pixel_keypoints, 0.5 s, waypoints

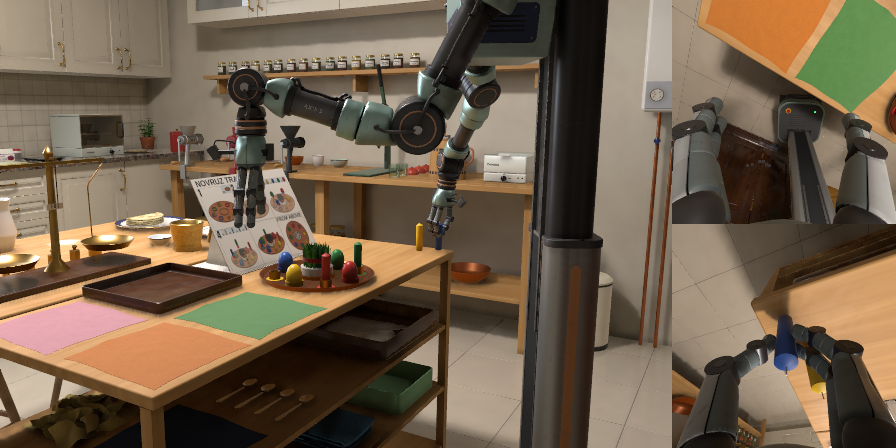R 338 26 2113, -10 95 28, -73 12 -67, 13, tips 0 -16 145, 12 15 146, -12 14 147. L -158 -21 1235, 0 98 18, 9 -18 98, 126, tips 0 75 145, 12 -74 147, -12 -74 147. Base. Camera 1226, 0 -98 -18

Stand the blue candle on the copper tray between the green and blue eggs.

R603433483600486481596488485t500508497i500494497m500493497 L415388500 B500500500
